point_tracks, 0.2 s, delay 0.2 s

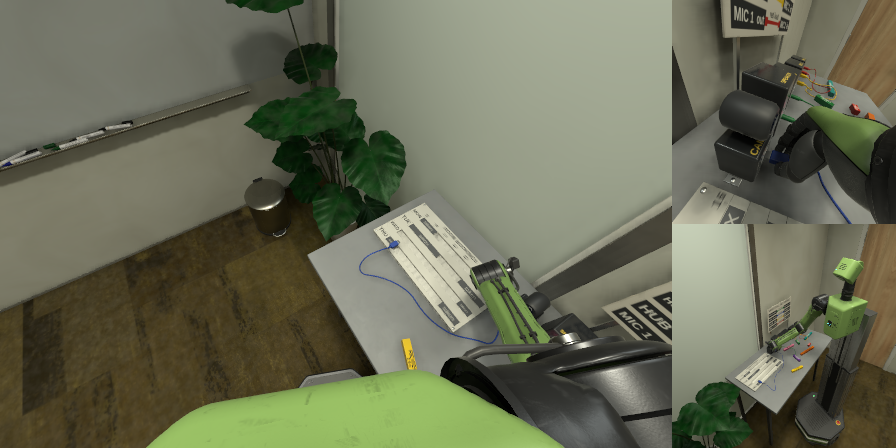R 482 271 788, 28 41 87, 49 72 -49, 11, tips 13 33 124, 24 59 126, 7 60 125, -10 43 56. Base. Head -9 57. Camera 845, 0 -54 -84
0: (520.3, 314.9, 0.684)
1: (503.3, 315.4, 0.796)
2: (512.2, 325.3, 0.781)
3: (0.013, 0.033, 0.124)
4: (0.024, 0.059, 0.126)
5: (0.007, 0.060, 0.125)
6: (-0.010, 0.043, 0.056)
base: (0.000, 0.000, 0.000)
head: (-0.150, 1.000)

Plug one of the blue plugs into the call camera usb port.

0: (522.0, 313.8, 0.684)
1: (506.3, 316.2, 0.794)
2: (512.0, 322.5, 0.784)
3: (0.017, 0.060, 0.113)
4: (0.021, 0.044, 0.120)
5: (0.006, 0.048, 0.120)
head: (-0.148, 1.000)
